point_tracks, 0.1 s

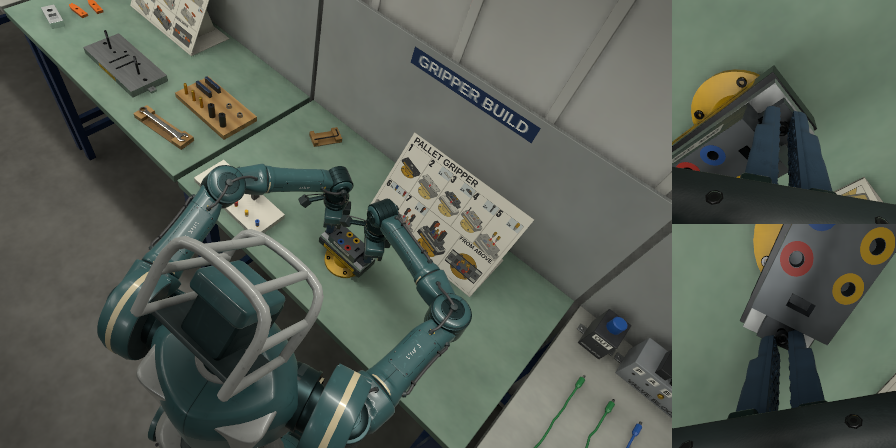R 90 91 1349, -12 56 82, 6 -82 57, 9. L -17 8 1393, -12 56 82, 7 -82 57, 9. Base. Camera 1253, 11 -56 -82
0: (374.9, 232.1, 1.251)
1: (366.9, 260.1, 1.340)
2: (367.2, 251.1, 1.357)
10: (334.1, 201.0, 1.295)
11: (329.6, 221.9, 1.401)
12: (328.9, 230.0, 1.385)
base: (0.000, 0.000, 0.000)

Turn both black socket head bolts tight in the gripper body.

0: (374.8, 232.8, 1.249)
1: (365.6, 259.0, 1.342)
2: (368.2, 253.5, 1.353)
10: (334.4, 200.2, 1.296)
11: (331.0, 222.5, 1.400)
12: (328.2, 227.6, 1.389)
